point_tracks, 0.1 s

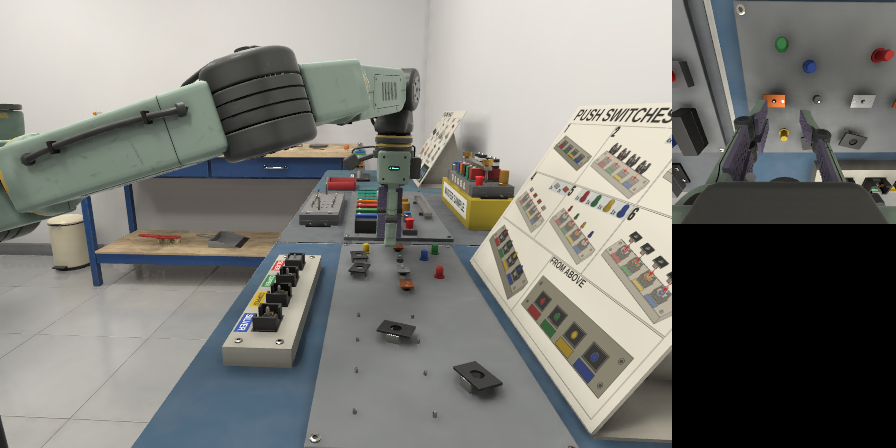R 97 15 773, -1 97 24, -7 24 -97, 41. Base. Camera 246, 0 -97 -25
0: (391.6, 164.7, 0.744)
1: (387.8, 227.3, 0.803)
2: (389.6, 236.1, 0.744)
base: (0.000, 0.000, 0.000)

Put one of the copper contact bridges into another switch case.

0: (398.7, 165.7, 0.755)
1: (395.3, 227.2, 0.814)
2: (397.6, 236.1, 0.755)
